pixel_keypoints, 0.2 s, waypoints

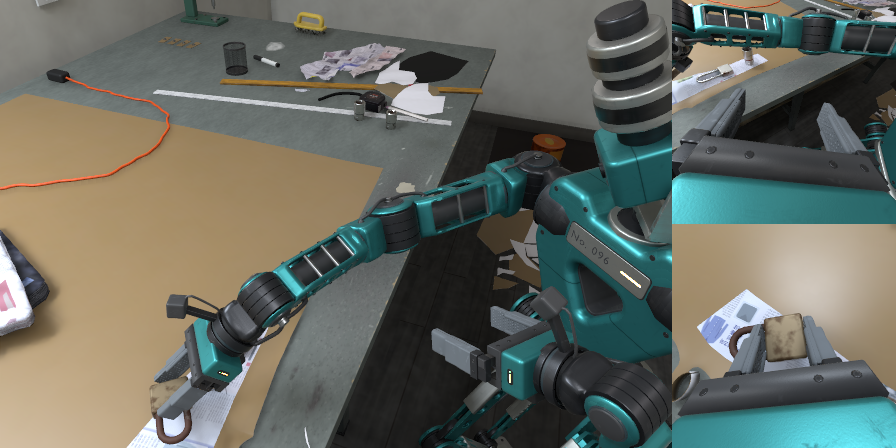R -242 245 743, -70 68 20, -34 -58 74, 49. L 178 139 674, -50 -17 85, 86 -20 47, 94. Camera 720, 1 -79 -61

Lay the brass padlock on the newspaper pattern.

R388696494335798500332751486 L711711500664638500600676500
